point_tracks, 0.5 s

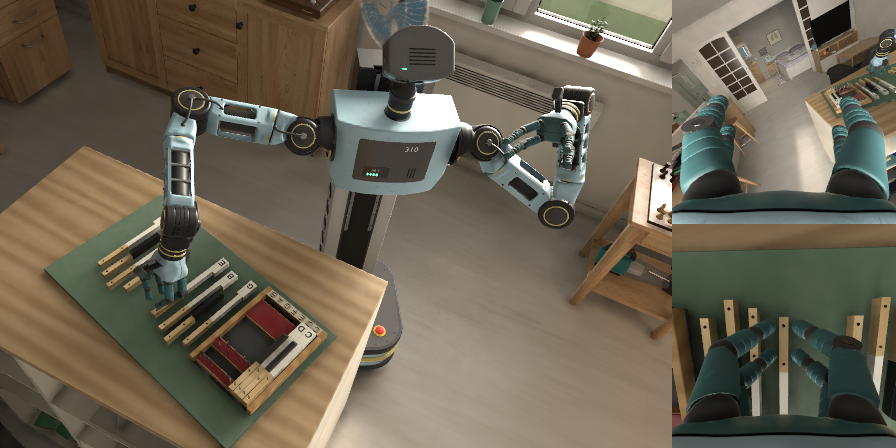R -408 169 1260, -34 79 51, -76 -55 35, 16, tips 19 -16 131, 19 16 131, -19 16 131, -19 -17 131. L 438 -158 1176, -61 61 -50, -74 -23 63, 112, tips 19 66 131, 19 -66 131, -19 -66 131, -19 66 131. Base. Camera 1184, 12 -64 -76
0: (169.4, 256.6, 1.199)
1: (165.0, 300.4, 1.254)
2: (154.9, 291.1, 1.266)
3: (0.019, -0.016, 0.131)
4: (0.019, 0.016, 0.131)
5: (-0.019, 0.016, 0.131)
6: (-0.019, -0.017, 0.131)
10: (558.8, 121.8, 1.236)
11: (507.9, 146.3, 1.217)
12: (567.3, 155.0, 1.135)
13: (0.019, 0.066, 0.131)
14: (0.019, -0.066, 0.131)
15: (-0.019, -0.066, 0.131)
16: (-0.019, 0.066, 0.131)
base: (0.000, 0.000, 0.000)

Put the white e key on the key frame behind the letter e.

0: (169.7, 257.6, 1.201)
1: (165.3, 301.1, 1.256)
2: (155.2, 291.8, 1.269)
3: (0.019, -0.015, 0.131)
6: (-0.019, -0.016, 0.131)
10: (558.8, 121.9, 1.236)
11: (508.0, 146.3, 1.217)
12: (567.3, 155.0, 1.135)
